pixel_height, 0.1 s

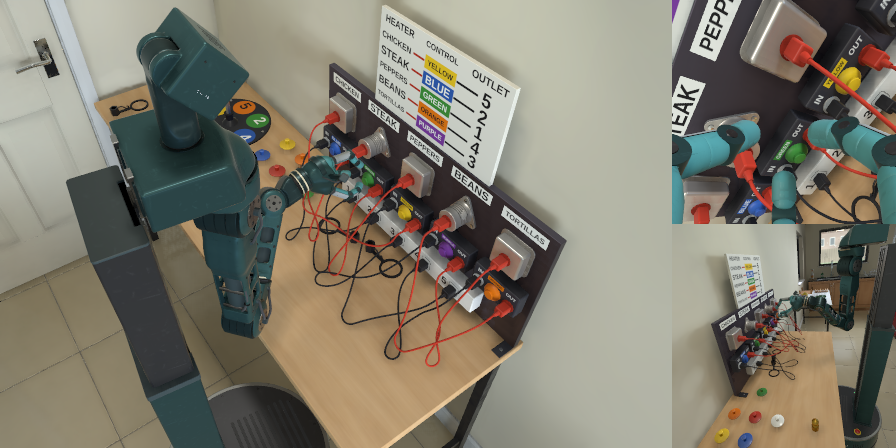R 56 956 1052, 74 44 51, -36 90 -26, 40, tips 0 -28 152, 25 14 152, -24 14 153. Base. Camera 1308, 1 73 68, 100 -1 0

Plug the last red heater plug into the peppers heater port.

R345174350500499500501t500500500i500500500m500500500 B500500500
